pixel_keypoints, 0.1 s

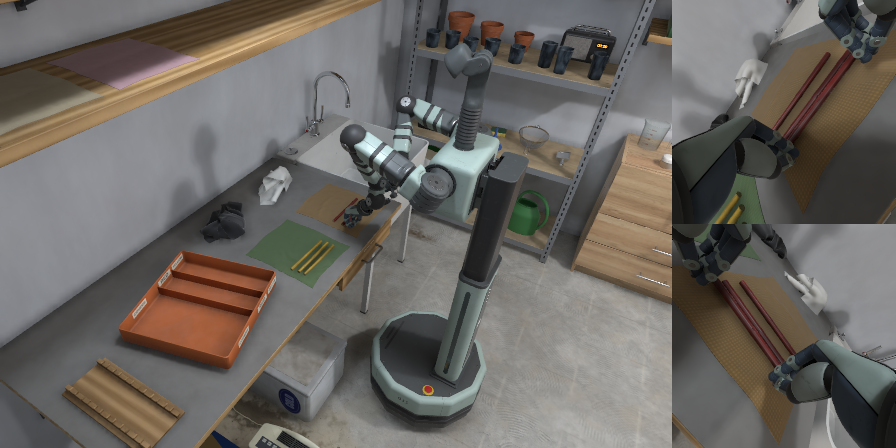R 160 -83 1976, -7 78 62, -90 -32 30, 0, tips 11 40 102, 20 42 105, 2 41 105, -10 42 102. L 72 0 1868, -4 76 64, 76 44 -48, 0, tips 11 -39 102, 19 -41 105, 2 -42 105, -11 -42 103. Base. Camera 2039, 3 -78 -62

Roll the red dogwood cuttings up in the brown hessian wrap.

R540434500t499496501i500503501m500503501r500502500 L519464501t499505501i501497502m500497501r500498500 B500500500
